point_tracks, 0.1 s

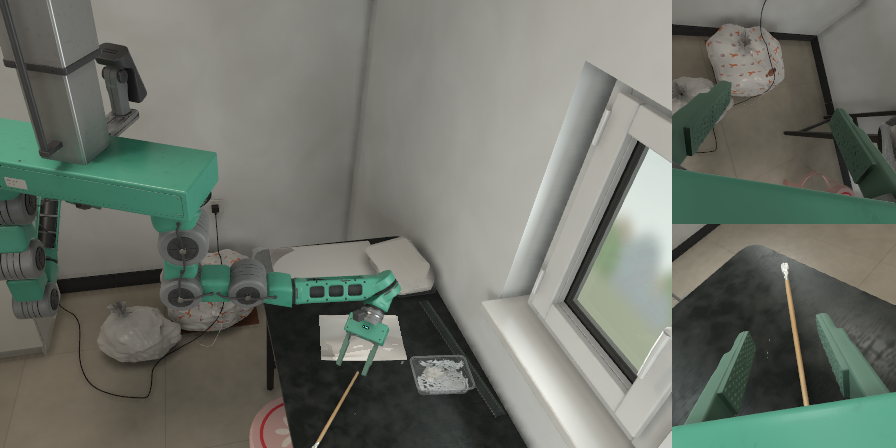R 41 387 1428, -38 87 -30, -91 -30 29, 63. L -797 -72 1882, 40 22 89, 92 -12 -38, 104. Base. Camera 1264, 8 -80 -59
0: (366.7, 325.8, 1.464)
1: (364.5, 373.4, 1.416)
2: (336.2, 361.7, 1.440)
10: (81.2, 193.6, 1.775)
11: (122.6, 200.4, 1.858)
12: (96.0, 205.0, 1.906)
base: (0.000, 0.000, 0.000)

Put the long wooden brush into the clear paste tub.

0: (366.5, 327.9, 1.457)
1: (363.3, 375.8, 1.408)
2: (335.1, 363.4, 1.434)
10: (81.2, 193.3, 1.775)
11: (122.6, 200.1, 1.858)
12: (96.0, 204.7, 1.905)
